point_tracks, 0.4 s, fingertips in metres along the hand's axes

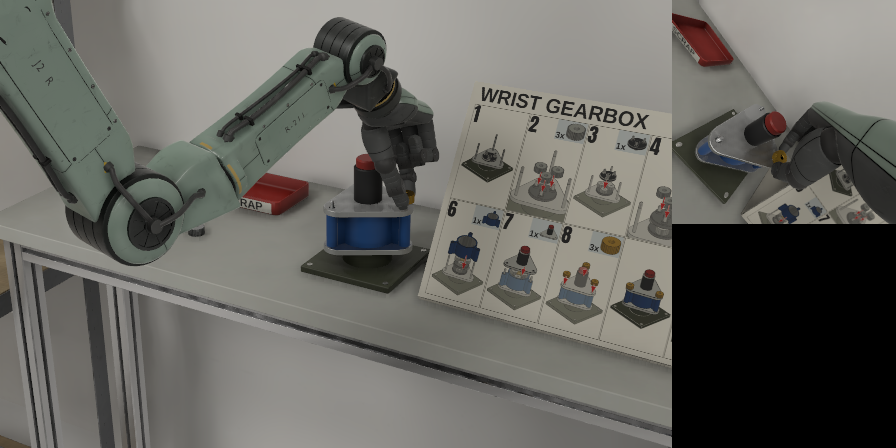R 94 -45 1527, 24 91 34, 33 -41 85, 7, tips 20 38 148, 21 76 150, 8 52 80, -13 49 71. Camera 708, 0 -91 -41
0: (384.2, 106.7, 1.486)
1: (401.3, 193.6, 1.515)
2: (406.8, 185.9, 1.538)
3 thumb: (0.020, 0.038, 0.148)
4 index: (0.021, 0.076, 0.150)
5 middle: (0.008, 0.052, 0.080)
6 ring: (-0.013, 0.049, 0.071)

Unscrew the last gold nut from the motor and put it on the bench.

0: (383.9, 90.0, 1.477)
1: (401.9, 176.7, 1.509)
2: (405.9, 171.2, 1.526)
3 thumb: (0.020, 0.047, 0.146)
4 index: (0.022, 0.067, 0.148)
5 middle: (0.008, 0.053, 0.077)
6 ring: (-0.013, 0.051, 0.068)
